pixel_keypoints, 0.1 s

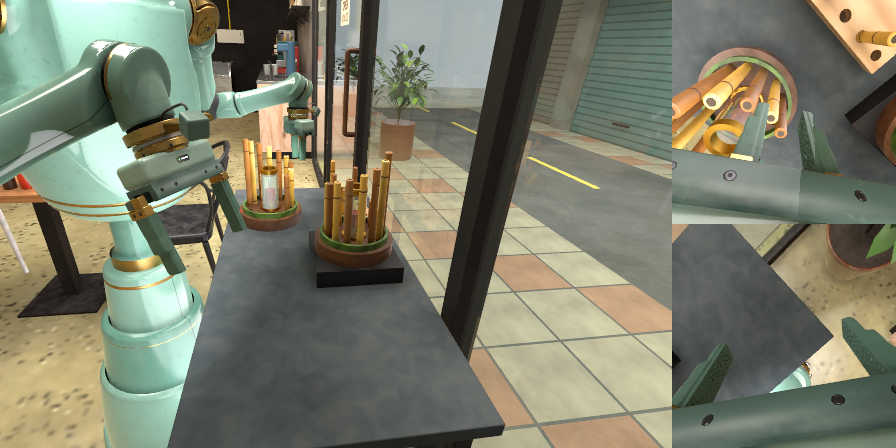R -165 22 477, 35 90 27, -38 40 -84, 110. L -123 -227 1219, -3 90 44, 62 37 -70, 31. Base. Camera 567, 3 -90 -44

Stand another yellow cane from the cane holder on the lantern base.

R329393500 L472337532 B500500500
